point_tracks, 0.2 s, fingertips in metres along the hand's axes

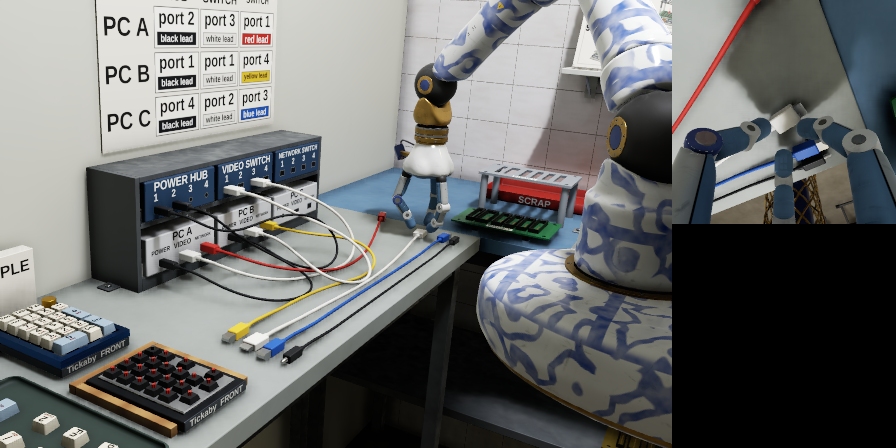R 163 -4 1250, -5 96 29, 100 4 2, 28, tips 0 -22 147, 19 11 147, -19 11 146. Base. Camera 383, 6 -95 -29
0: (428.3, 157.1, 1.215)
1: (409.9, 220.2, 1.249)
2: (435.6, 221.2, 1.250)
3 thumb: (0.000, -0.022, 0.147)
4 index: (0.019, 0.011, 0.147)
5 middle: (-0.019, 0.011, 0.146)
base: (0.000, 0.000, 0.000)

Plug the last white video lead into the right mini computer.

0: (428.3, 157.3, 1.215)
1: (409.5, 220.4, 1.249)
2: (435.5, 221.5, 1.250)
5 middle: (-0.019, 0.011, 0.147)
